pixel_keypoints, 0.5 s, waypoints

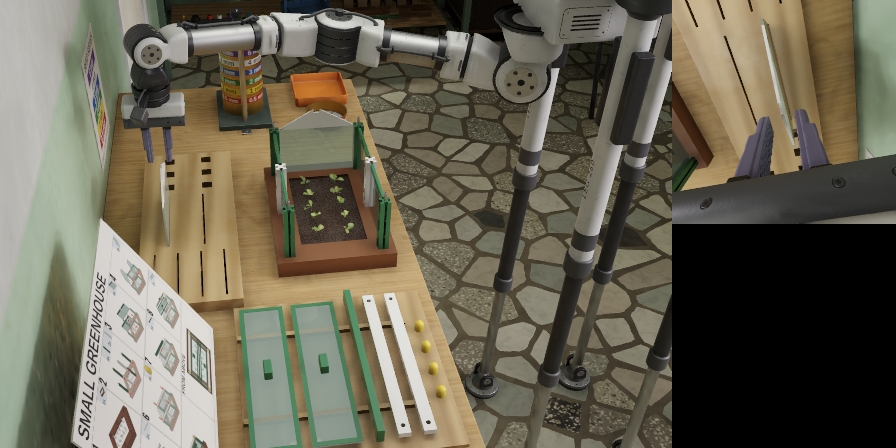R -339 -133 1541, -3 80 61, -99 7 -14, 24. Base. Camera 1013, 1 -79 -61

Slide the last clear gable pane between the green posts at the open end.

R320349511338427511315429511 B500500500
